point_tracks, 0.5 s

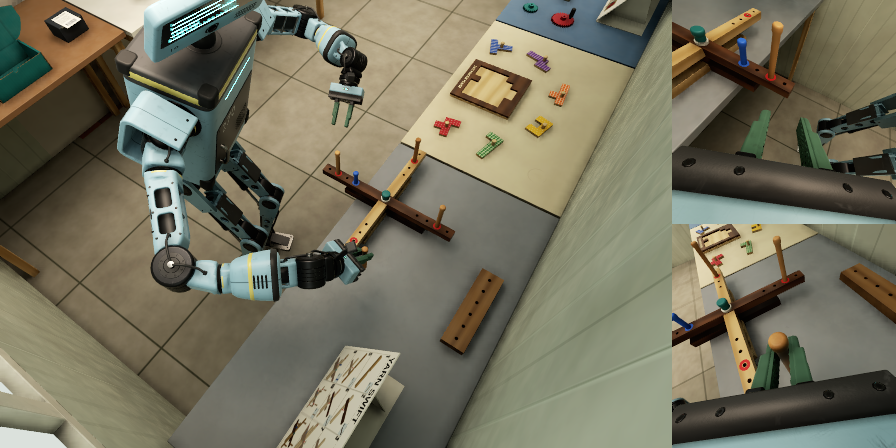R 82 81 1184, 68 -15 72, 60 68 -43, 13. L 15 -343 1472, -21 97 8, -96 -22 17, 34. Base. Camera 1240, -4 -50 -86
0: (334.9, 262.5, 1.098)
1: (361.3, 248.7, 1.191)
2: (368.8, 257.3, 1.177)
10: (347.1, 86.0, 1.462)
11: (331.8, 120.0, 1.477)
12: (347.0, 122.9, 1.467)
base: (0.000, 0.000, 0.000)

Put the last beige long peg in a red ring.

0: (322.2, 235.5, 1.098)
1: (341.8, 219.5, 1.199)
2: (347.8, 223.0, 1.192)
10: (346.9, 85.9, 1.463)
11: (331.7, 119.9, 1.477)
12: (347.0, 122.8, 1.467)
